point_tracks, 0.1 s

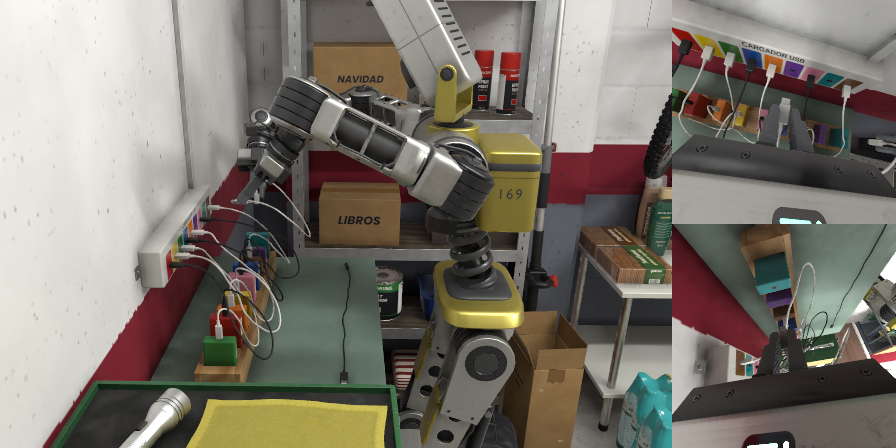R -203 -75 1560, -1 95 -30, 100 1 -1, 11. L -202 -60 1331, -65 72 26, -1 -35 94, 15. Base. Camera 703, 0 -93 -35
0: (258.7, 151.1, 1.597)
1: (250.4, 193.7, 1.561)
2: (262.4, 193.8, 1.560)
10: (276.9, 154.7, 1.300)
11: (244.0, 193.1, 1.347)
12: (242.0, 198.0, 1.314)
base: (0.000, 0.000, 0.000)

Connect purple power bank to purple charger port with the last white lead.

0: (256.8, 166.0, 1.586)
1: (250.2, 208.9, 1.547)
2: (258.0, 209.0, 1.547)
10: (272.3, 155.0, 1.301)
11: (239.5, 194.0, 1.344)
12: (237.9, 196.8, 1.325)
